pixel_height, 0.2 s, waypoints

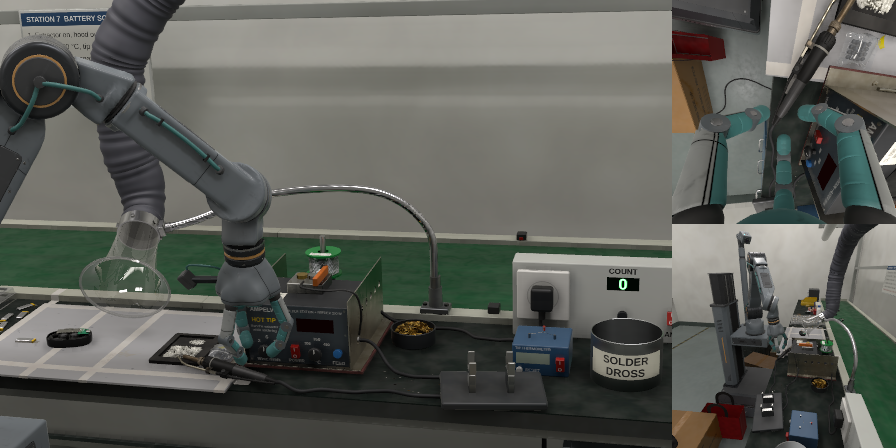R -156 643 1563, 0 99 15, 60 -12 79, 38, tips 0 -27 146, 23 13 146, -23 13 146. Camera 706, -1 28 96, 100 5 0

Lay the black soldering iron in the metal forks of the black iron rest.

R256356044503500503501t500500500i500500500m500500500
